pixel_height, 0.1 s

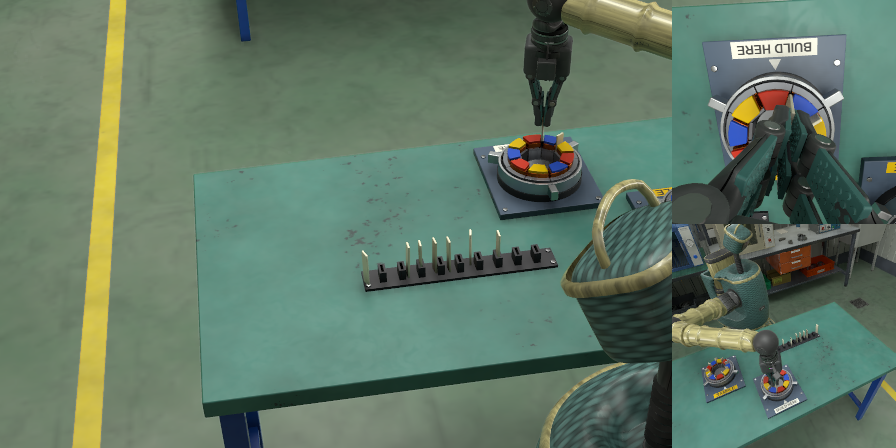R 317 1095 1720, -1 100 0, 98 1 -21, 2. Base. Camera 1234, -4 61 79, 100 6 0

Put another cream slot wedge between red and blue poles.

R542119122500500500498
